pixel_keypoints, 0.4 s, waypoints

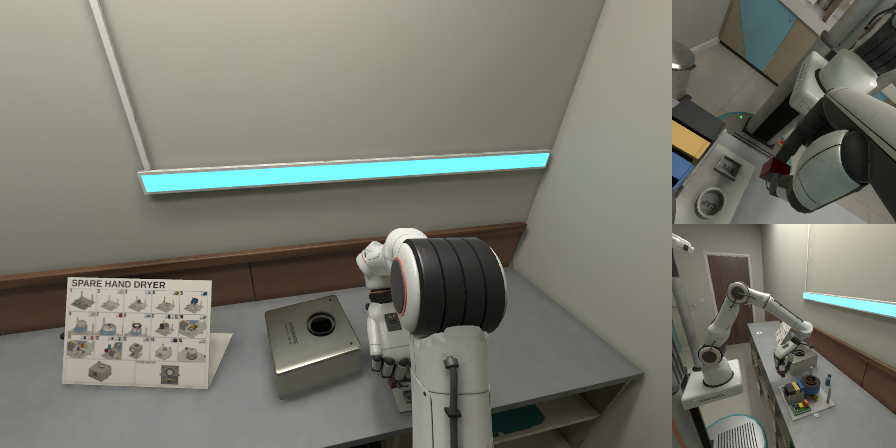R 153 381 707, 1 91 41, 21 40 -89, 5, tips 22 48 176, 22 85 178, 10 64 90, -14 60 80, -31 59 73. Base. Camera 776, 0 -88 -47

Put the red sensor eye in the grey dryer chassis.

R581683537575727530578737540t502520494i503481494m500500500r500500500l501499501 B500499500
